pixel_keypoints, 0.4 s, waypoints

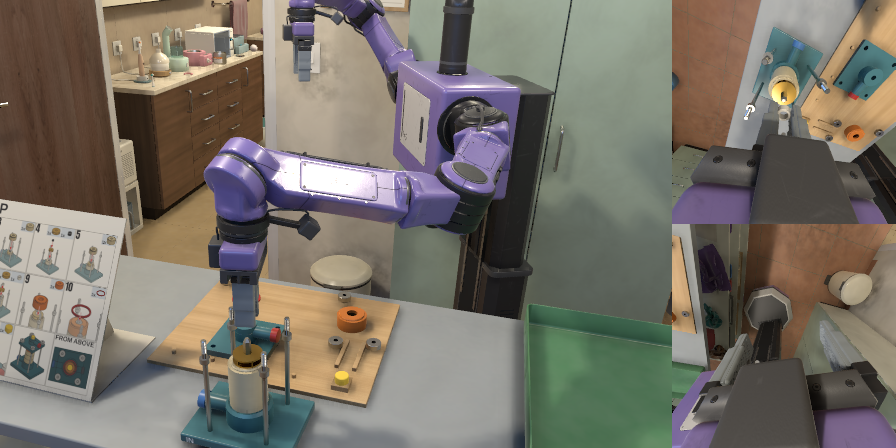R -86 -379 1515, -3 91 41, -18 -41 90, 94. L -127 126 859, -3 91 41, 4 -41 91, 18. Base. Camera 676, 3 -91 -41

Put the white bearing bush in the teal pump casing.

R465198500 L407533509412637505408655512 B500500500
